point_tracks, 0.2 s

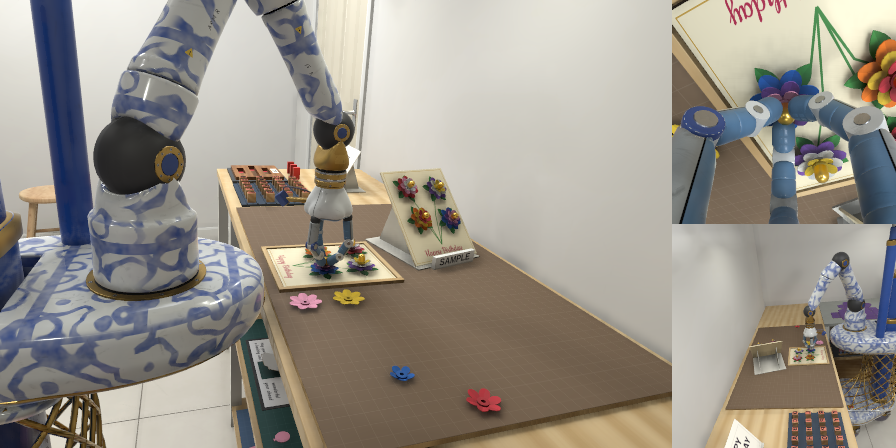R -22 68 910, -7 94 32, 58 -22 78, 7, tips 0 -10 145, 11 6 145, -10 6 145. Base. Camera 402, 7 -95 -32
0: (327.9, 198.9, 0.872)
1: (319.8, 259.0, 0.900)
2: (328.0, 255.2, 0.921)
3: (0.000, -0.010, 0.145)
4: (0.011, 0.006, 0.145)
5: (-0.010, 0.006, 0.145)
base: (0.000, 0.000, 0.000)

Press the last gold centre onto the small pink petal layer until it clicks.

0: (327.7, 204.5, 0.876)
1: (320.5, 263.7, 0.906)
2: (326.5, 260.9, 0.922)
3: (0.000, 0.003, 0.139)
4: (-0.007, -0.004, 0.135)
5: (0.007, -0.004, 0.134)
